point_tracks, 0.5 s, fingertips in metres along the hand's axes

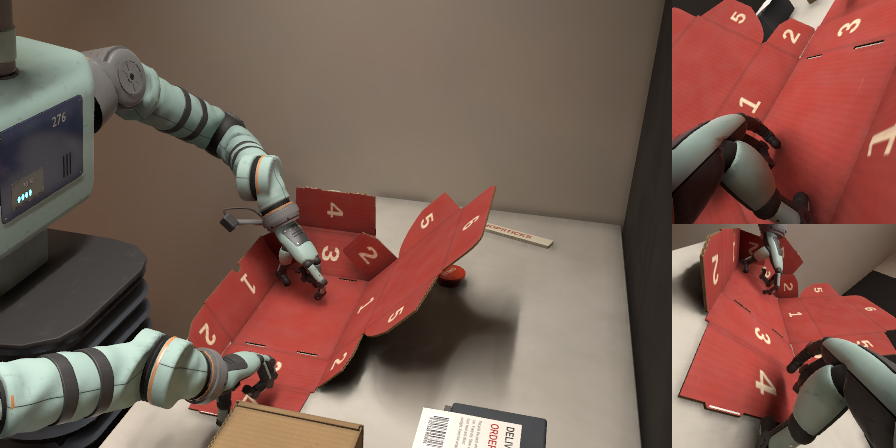R -111 237 1010, 19 77 61, 64 -56 52, 36, tips 11 6 94, 13 73 95, 5 37 62. L -57 113 1275, 1 90 44, -77 -27 58, 37, tips 12 -6 94, 13 -74 95, 5 -37 62. Base. Camera 1467, 0 -90 -44
0: (225.9, 340.7, 0.937)
1: (236.1, 417.1, 0.995)
2: (265.8, 388.0, 1.024)
3 thumb: (0.011, 0.006, 0.094)
4 index: (0.013, 0.073, 0.095)
5 middle: (0.005, 0.037, 0.062)
10: (298.5, 226.4, 1.222)
11: (288.2, 285.5, 1.291)
12: (313.6, 296.5, 1.258)
13 thumb: (0.012, -0.006, 0.094)
14 index: (0.013, -0.074, 0.095)
15 middle: (0.005, -0.037, 0.062)
base: (0.000, 0.000, 0.000)

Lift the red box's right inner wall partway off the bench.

0: (220.3, 346.2, 0.936)
1: (238.5, 416.4, 1.003)
2: (267.4, 383.5, 1.029)
3 thumb: (0.015, 0.004, 0.096)
4 index: (0.013, 0.072, 0.095)
5 middle: (0.005, 0.036, 0.061)
10: (298.9, 232.6, 1.229)
11: (289.1, 291.8, 1.297)
12: (314.0, 302.4, 1.264)
13 thumb: (0.015, -0.007, 0.097)
14 index: (0.013, -0.074, 0.096)
